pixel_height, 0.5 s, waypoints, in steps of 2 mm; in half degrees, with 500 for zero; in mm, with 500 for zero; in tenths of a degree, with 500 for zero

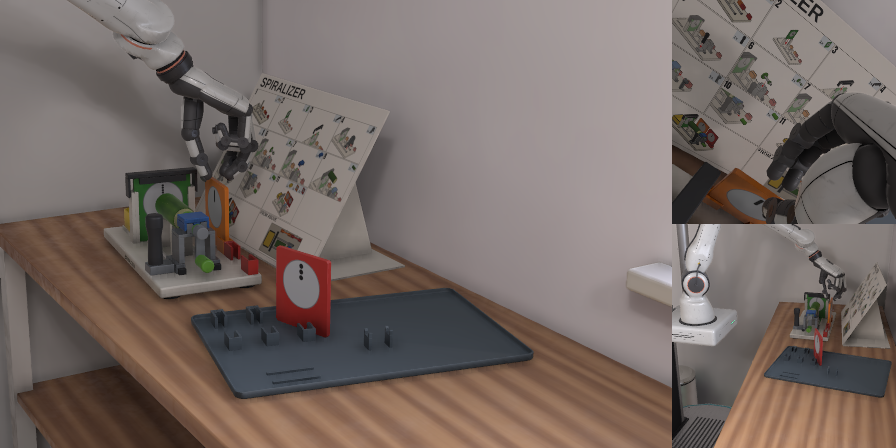R -203 464 1877, 0 100 -2, 89 0 46, 18, tips 21 47 177, 33 86 178, 9 86 178, -14 57 93, -31 56 85. Base. Camera 1450, 1 29 96, 100 -2 0

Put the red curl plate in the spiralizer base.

R233161509502491499503t500498500i500501500m500502500r500500499l500500500 B500500500
